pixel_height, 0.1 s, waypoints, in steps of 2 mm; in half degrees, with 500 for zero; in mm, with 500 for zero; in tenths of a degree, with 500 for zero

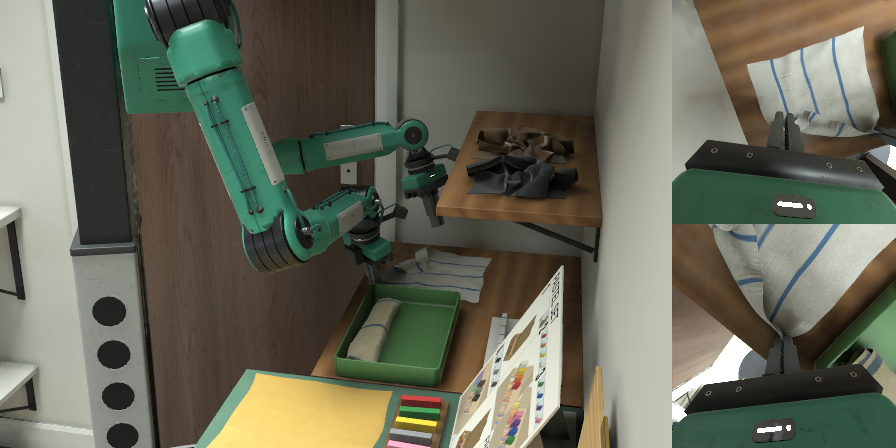R 78 810 1788, 20 96 20, 58 5 -81, 2. L 224 726 1941, 29 94 -17, -67 7 -74, 4. Base. Camera 1629, 0 35 94, 100 1 0

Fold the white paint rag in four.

R375282409500499500498 L429220452504506506503 B500500500
